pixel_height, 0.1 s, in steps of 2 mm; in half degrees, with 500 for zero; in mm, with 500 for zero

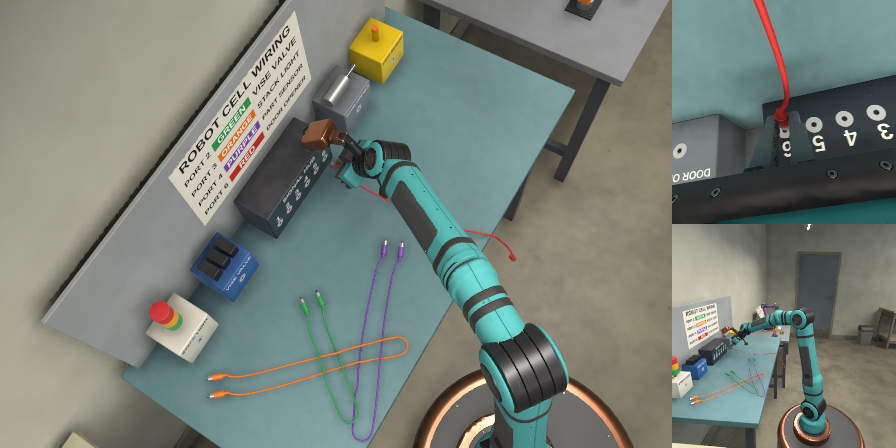R -148 1502 752, -55 76 35, -54 0 -84, 12. Camera 2381, -10 92 37, 99 10 0

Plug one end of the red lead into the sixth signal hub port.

R336162440499500500488
